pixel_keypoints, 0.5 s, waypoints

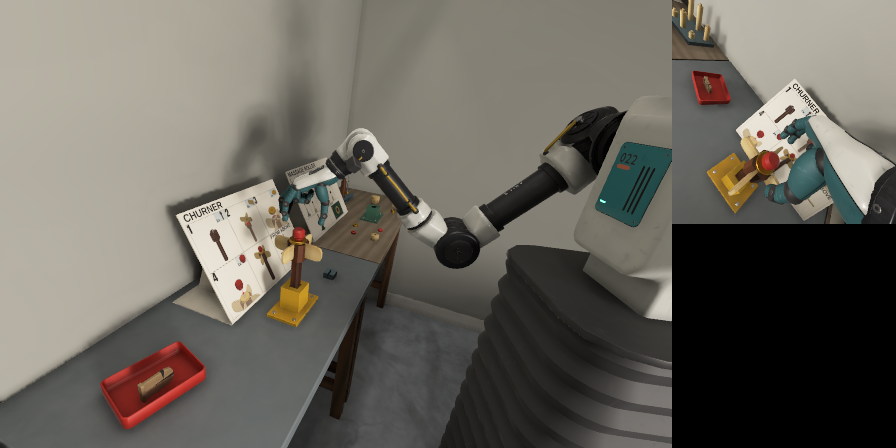R -80 -15 770, -18 91 38, -98 -16 -8, 73, tips 15 3 124, 24 91 125, 6 91 125, -10 40 66, -21 39 60. Base. Camera 563, 11 -92 -38

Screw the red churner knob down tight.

R525419502510494501478460480t500500500i500500500m500500500r500500500l500500500 B500500500
